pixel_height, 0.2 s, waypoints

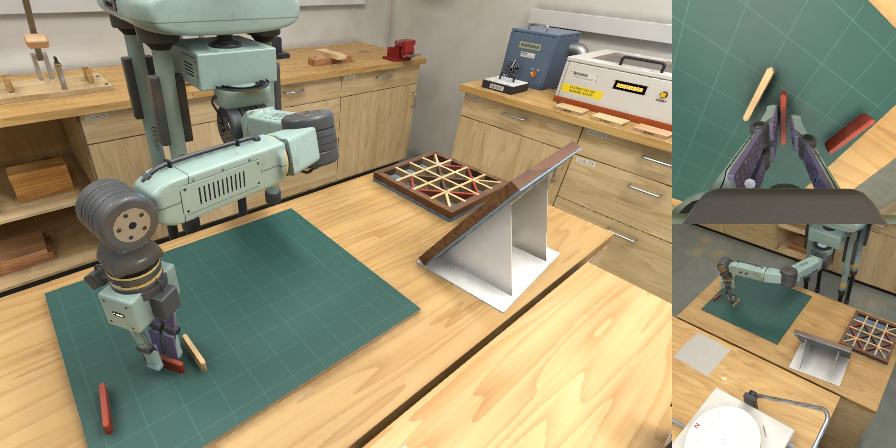R -243 506 404, 1 100 0, -32 1 -95, 15. Base. Camera 548, 2 55 84, 100 -4 0

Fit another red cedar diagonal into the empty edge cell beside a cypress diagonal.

R159351042500500500485 B500500500
